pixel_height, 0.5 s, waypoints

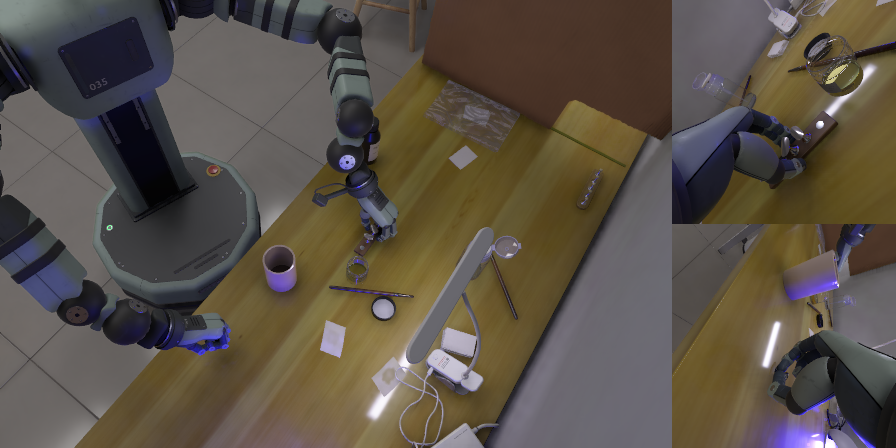R -192 962 262, 16 94 -29, 86 0 50, 0, tips 15 32 90, 16 44 91, 5 37 57, -9 35 50. L 114 973 514, 0 100 -2, -81 2 59, 19, tips 13 -21 105, 20 -52 105, 6 -52 105, -8 -34 51. Camera 985, 3 88 48, 100 -3 0

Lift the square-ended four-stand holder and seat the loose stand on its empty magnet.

R221336047514514496501t500502499i500498499m500500500r500500500 L375228022500500500485t501487496i499505499m500506498r500499496
